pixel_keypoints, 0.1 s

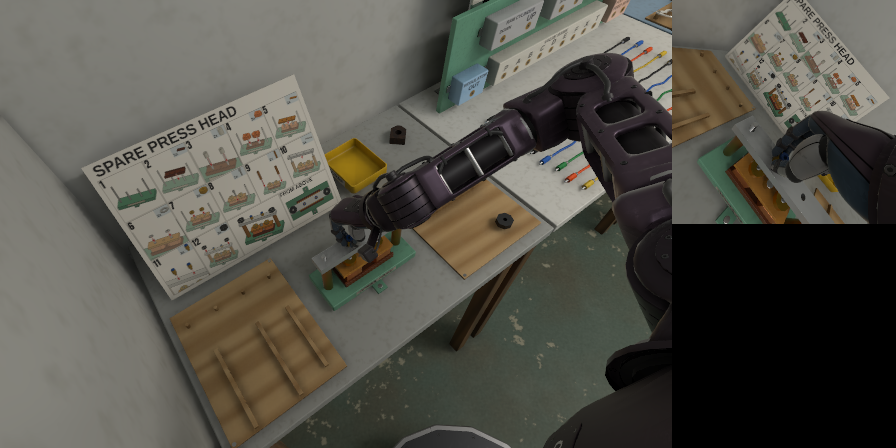R 23 30 727, 5 58 81, -77 -50 40, 6, tips 12 30 104, 20 45 105, 6 52 105, -8 34 52, -18 33 47. Base. Camera 741, -6 -58 -81

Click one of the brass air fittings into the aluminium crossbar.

R509461502516529503507520500t500504499i499500500m500497499r500500500l500500501 B500500500
